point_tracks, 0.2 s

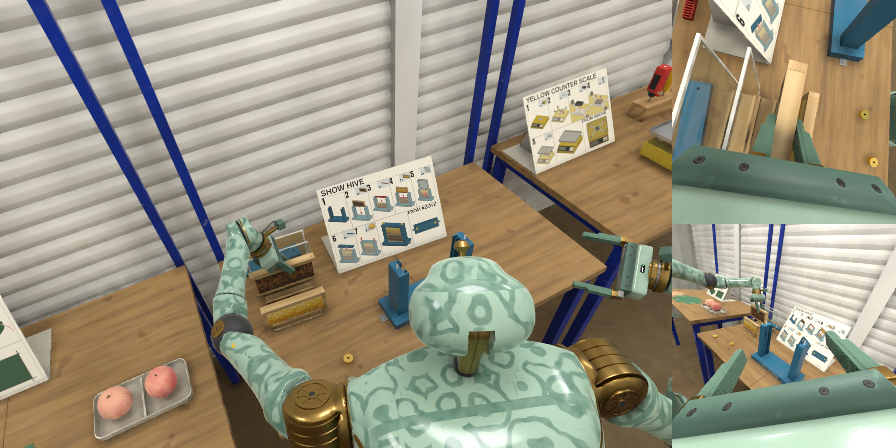R 563 82 954, -88 -21 43, 35 -89 28, 110. L -142 127 1260, 53 49 69, 34 63 -70, 24. Base. Camera 1139, -9 -71 -70
0: (645.8, 272.7, 0.903)
1: (577.3, 285.9, 0.936)
2: (587.6, 233.4, 0.973)
10: (261.6, 247.3, 1.177)
11: (289.6, 270.4, 1.245)
12: (285.8, 260.2, 1.276)
base: (0.000, 0.000, 0.000)

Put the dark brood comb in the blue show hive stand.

0: (645.9, 272.8, 0.903)
1: (577.4, 285.9, 0.936)
2: (587.7, 233.4, 0.973)
10: (261.4, 246.4, 1.175)
11: (288.4, 266.7, 1.251)
12: (286.7, 262.1, 1.265)
